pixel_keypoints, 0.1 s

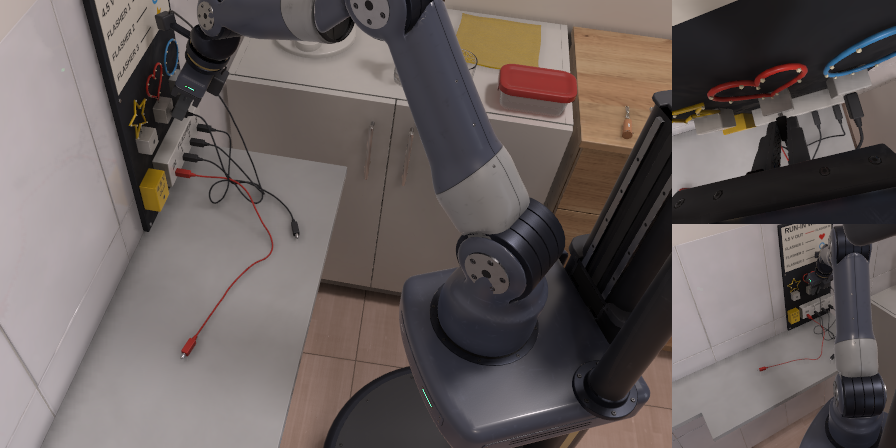R -267 -199 1197, -46 52 72, 18 -74 65, 11. Base. Camera 990, 4 -65 -76

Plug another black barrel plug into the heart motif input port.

R363255500339332503342320497 B500500500
